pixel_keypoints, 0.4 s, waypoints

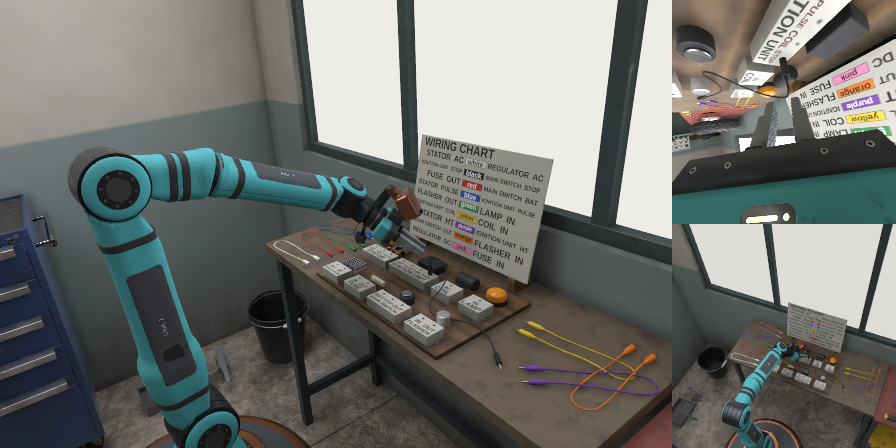R 209 62 1195, 82 57 1, 27 -40 88, 20. Base. Camera 658, -10 -92 -39

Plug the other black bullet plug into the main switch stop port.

R558495429597556431588529484 B500500500
